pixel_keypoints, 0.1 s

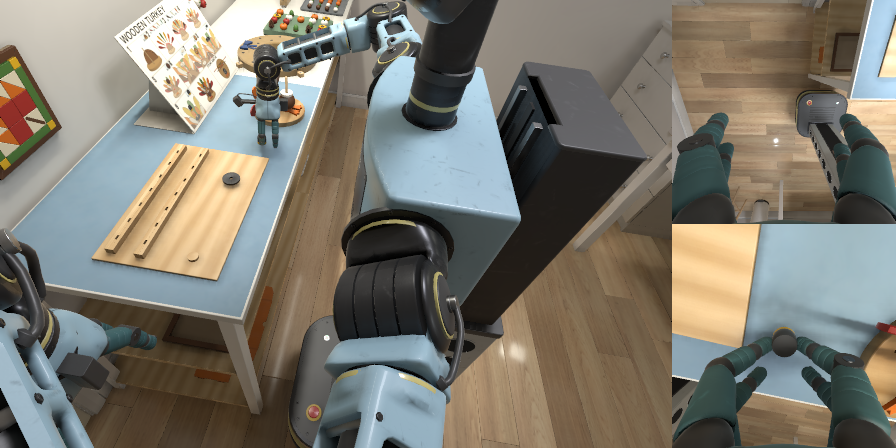R -197 -254 1058, -12 66 74, -11 -75 65, 20, tips 19 -18 131, 19 19 132, -19 28 131, -19 -28 131. L -233 172 349, -8 65 75, 15 -74 65, 112, tips 19 66 131, 19 -66 131, -19 -66 131, -19 66 131. Base. Camera 1468, 8 -65 -75

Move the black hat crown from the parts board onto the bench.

R435320523435378526435369516t500509497i500483494m500500500r500500500 L189696500
